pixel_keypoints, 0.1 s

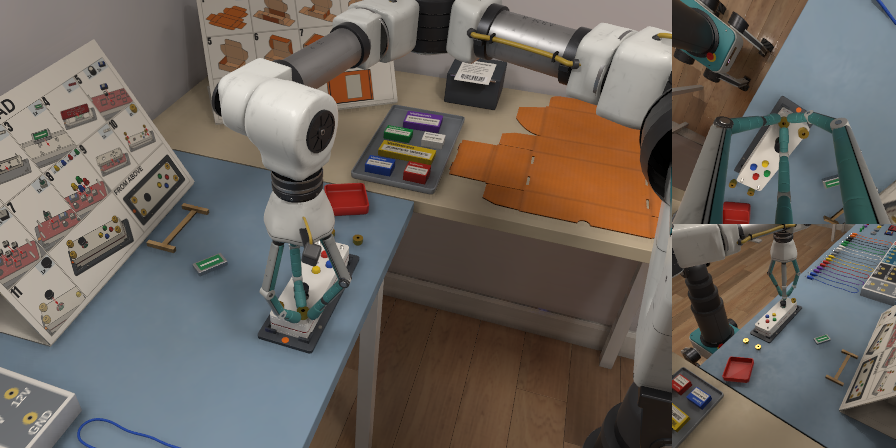R -45 118 844, 0 79 62, -95 -19 23, 12, tips 0 -12 198, 10 6 199, -11 7 199. Base. Camera 1470, 1 -78 -62

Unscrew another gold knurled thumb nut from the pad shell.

R463525498473622507460628491t500508497i487494495m513493495 B500500500
